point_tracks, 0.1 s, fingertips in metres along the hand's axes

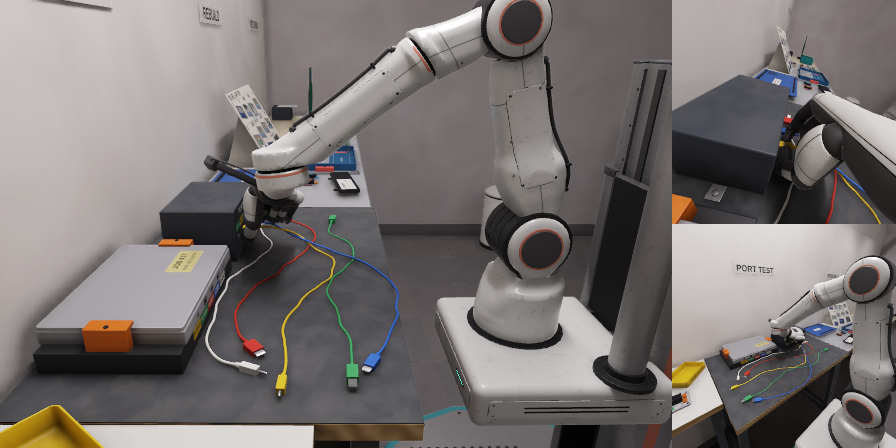R -188 17 1038, -37 75 55, 13 -55 83, 0, tips 21 55 153, 26 82 157, 9 64 89, -15 61 79, -32 60 72. Base. Camera 417, 0 -94 -35
0: (263.9, 187.2, 0.972)
1: (246.4, 233.7, 1.030)
2: (249.0, 228.5, 1.046)
3 thumb: (0.021, 0.055, 0.153)
4 index: (0.026, 0.082, 0.157)
5 middle: (0.009, 0.064, 0.089)
6 ring: (-0.015, 0.061, 0.079)
7 little: (-0.032, 0.060, 0.072)
base: (0.000, 0.000, 0.000)

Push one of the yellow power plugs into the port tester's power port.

0: (259.0, 187.4, 0.970)
1: (241.8, 234.0, 1.028)
2: (244.4, 228.8, 1.044)
3 thumb: (0.027, 0.075, 0.142)
4 index: (0.031, 0.059, 0.143)
7 little: (-0.031, 0.060, 0.072)
